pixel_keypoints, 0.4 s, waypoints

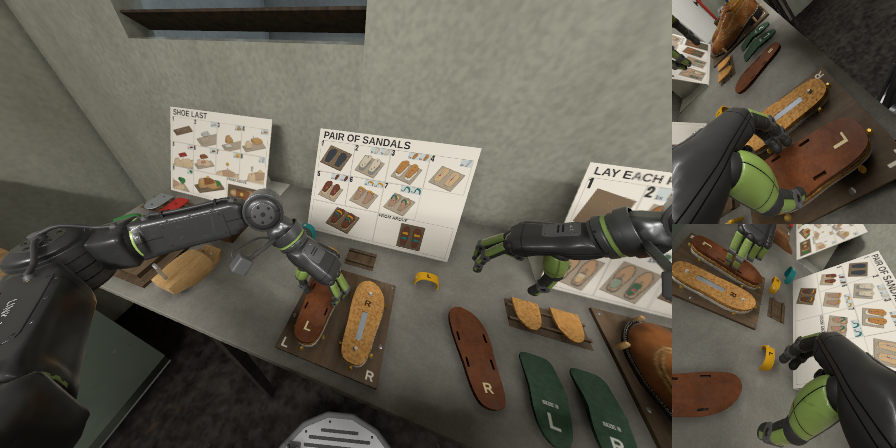R 312 96 411, 1 71 70, -79 -42 44, 74, tips 15 2 124, 24 91 125, 6 91 126, -10 41 66, -22 40 59. L -34 152 490, 0 74 67, -94 -23 26, 50, tips 15 -14 125, 24 -79 126, 6 -79 125, -10 -40 66, -21 -39 59. Base. Head 4 42. Camera 1398, 0 -74 -68

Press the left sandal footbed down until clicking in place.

R710509500700598497638556503t500500500i500501500r500500500l500500499 L481555514471599509497611515t500492499i500505499m500506499r500499499l500500499 B500500500
